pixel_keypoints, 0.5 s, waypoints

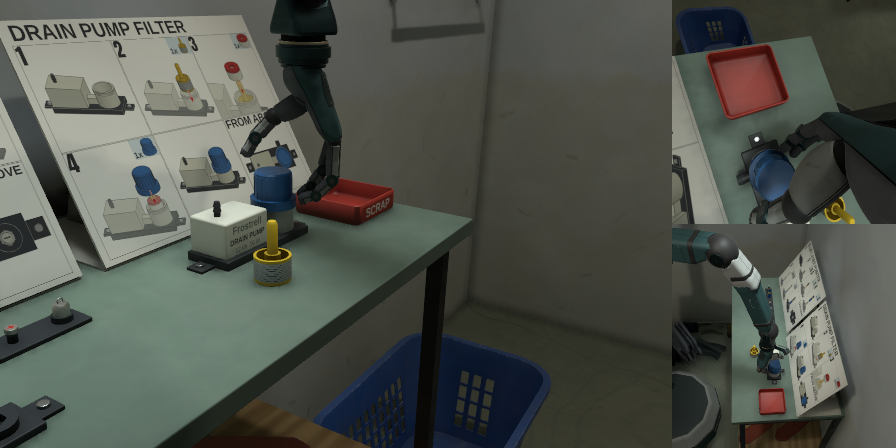R -74 -69 825, -62 73 31, 78 60 15, 74, tips 15 3 125, 21 91 126, 4 94 125. Base. Camera 1122, 2 -94 -33

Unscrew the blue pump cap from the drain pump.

R499329508415406508468468507t500500499i500498499m500494500 B500500500
